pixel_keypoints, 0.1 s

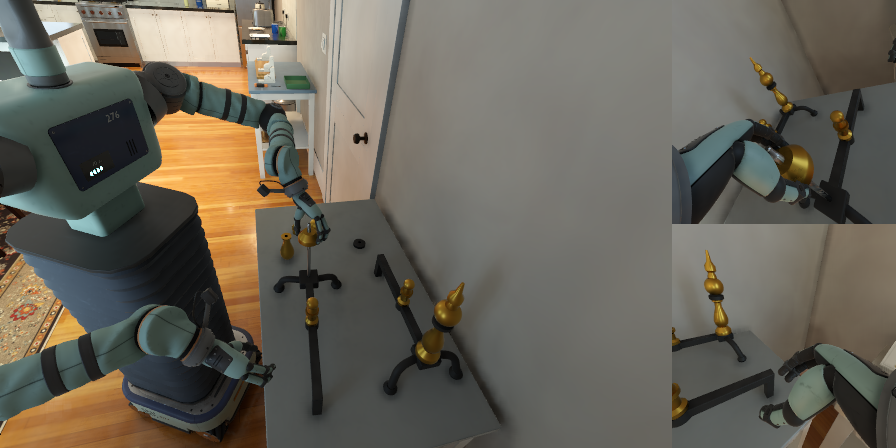R -149 269 604, 41 32 86, 70 50 -52, 44, tips 13 11 105, 18 67 106, 3 68 106. L -72 32 794, -11 86 49, -90 -30 33, 49, tips 13 -9 105, 18 -70 105, 3 -71 105. Base. Camera 1552, 6 -76 -64

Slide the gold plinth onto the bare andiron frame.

R380706500415680503435719498t500500500i500500500 L476469534464525523480535530t502471494i499519497m500509499 B500500500
